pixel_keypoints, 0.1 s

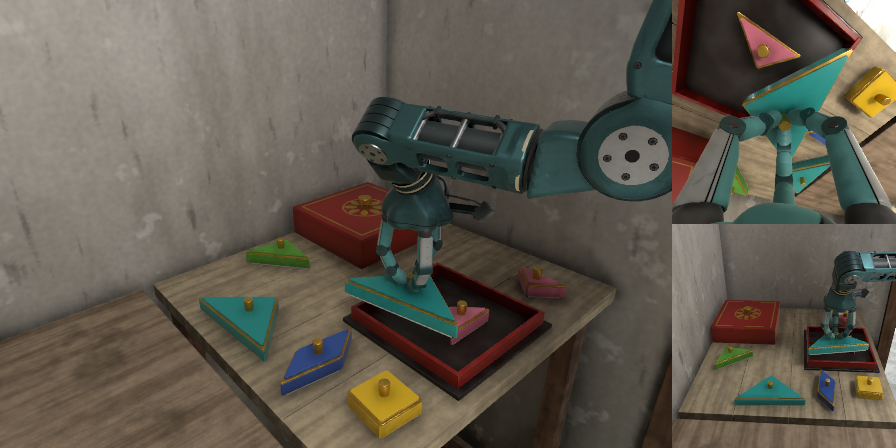R 113 80 733, 0 91 41, -76 26 -59, 9, tips 0 -12 152, 12 7 152, -10 6 152. Base. Camera 489, -3 -91 -42

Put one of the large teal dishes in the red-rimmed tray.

R587474488586583483576588492t500515491i481489487m520488486 B500500500
